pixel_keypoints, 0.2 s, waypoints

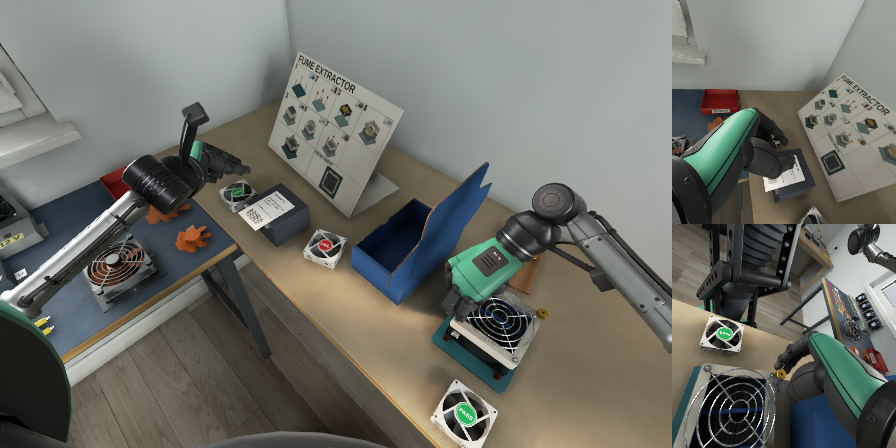R 220 146 561, 1 65 76, -91 32 -27, 10, tips 15 33 124, 24 57 125, 6 59 125, -10 43 56, -22 42 51. L -188 -115 639, 57 3 82, 68 55 -49, 8, tips 15 -31 124, 15 -63 125, 7 -44 74, -10 -40 66, -21 -39 60. Base. Head 15 48. Camera 651, 0 -66 -75

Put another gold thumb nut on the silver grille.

R649572510630625506621633510t501511497i499495498m500495498r500500500l500500500 L345391500408417497399405502t500501500i500501500m500500499r500500499l500500499 B500500500 E499500
